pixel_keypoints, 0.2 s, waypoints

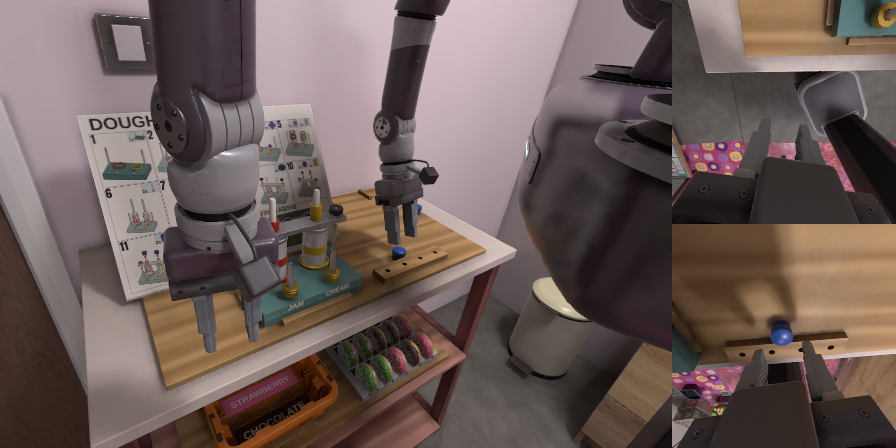R 141 22 730, 12 95 27, 76 -27 60, 44. L -113 114 371, -8 87 49, 92 -12 36, 33. Base. Camera 438, 7 -87 -49

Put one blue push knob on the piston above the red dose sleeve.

R560436504554525505573512505 B500500500
